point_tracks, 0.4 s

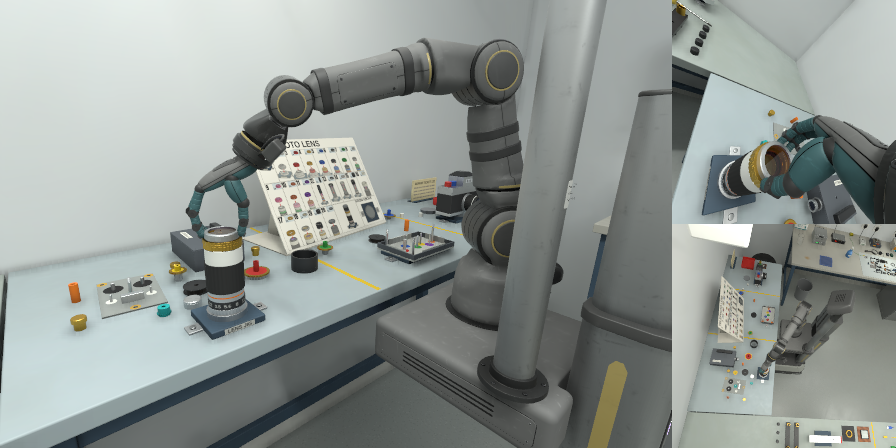R -175 8 553, 0 96 27, -100 -1 0, 45, tips 12 10 104, 21 67 105, 5 68 105. Base. Camera 314, 2 -96 -27
0: (213.9, 148.6, 0.521)
1: (241.8, 228.6, 0.553)
2: (199.3, 228.4, 0.553)
3: (0.012, 0.010, 0.104)
4: (0.021, 0.067, 0.105)
5: (0.005, 0.068, 0.105)
base: (0.000, 0.000, 0.000)

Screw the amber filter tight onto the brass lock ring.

0: (214.7, 148.4, 0.521)
1: (226.8, 232.3, 0.534)
2: (215.0, 224.5, 0.573)
3: (0.015, 0.036, 0.099)
4: (0.019, 0.052, 0.102)
5: (0.005, 0.052, 0.101)
